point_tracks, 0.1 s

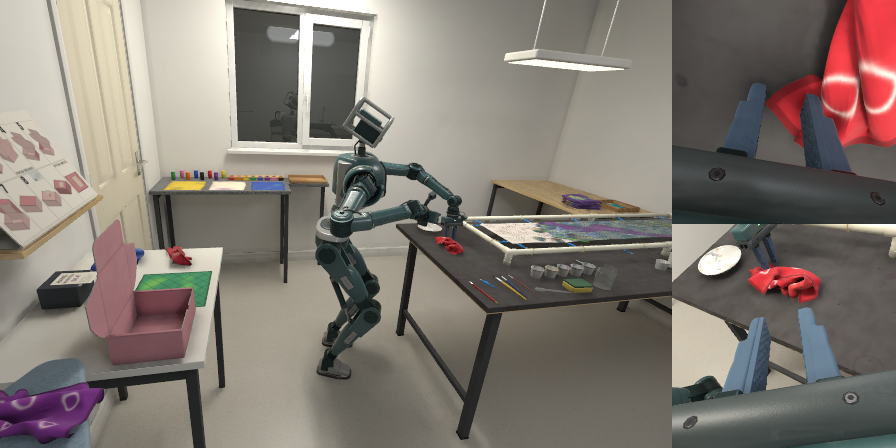R 421 -21 1501, 57 16 81, 76 27 -59, 24. L 630 80 1906, -5 98 18, -98 -1 -21, 29. Base. Camera 1497, 6 -93 -35
0: (421.9, 213.0, 1.404)
1: (427.2, 216.8, 1.514)
2: (436.6, 219.4, 1.488)
10: (451.6, 216.1, 1.884)
11: (445.1, 237.5, 1.901)
12: (453.2, 237.5, 1.911)
base: (0.000, 0.000, 0.000)

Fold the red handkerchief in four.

0: (422.0, 213.1, 1.404)
1: (427.3, 216.9, 1.514)
2: (436.7, 219.5, 1.488)
10: (451.5, 216.6, 1.885)
11: (445.0, 238.0, 1.902)
12: (453.0, 238.0, 1.913)
